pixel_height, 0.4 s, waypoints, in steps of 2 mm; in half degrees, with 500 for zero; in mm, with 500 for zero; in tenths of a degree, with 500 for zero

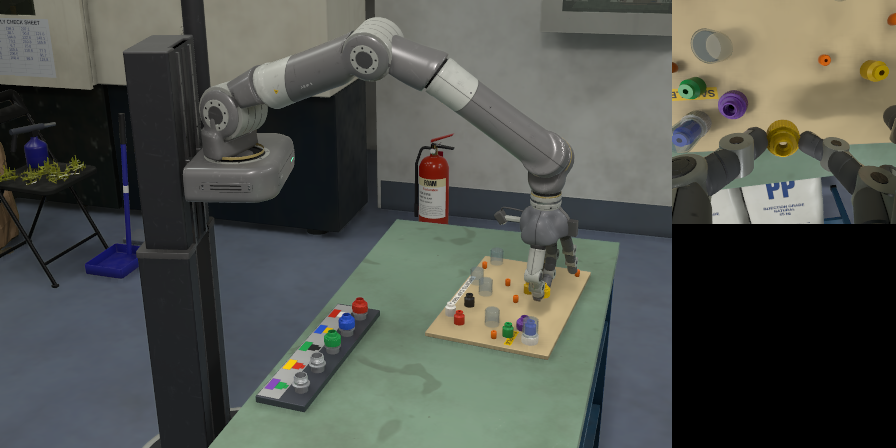R 397 812 1671, 2 100 2, 51 -3 86, 26, tips 0 -27 175, 30 96 176, 0 23 178, -30 104 173. Base. Camera 1718, -1 37 93, 100 3 0

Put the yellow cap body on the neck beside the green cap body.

R493285464500506501485t500514496i500498501m500479492r500504497 B500500500
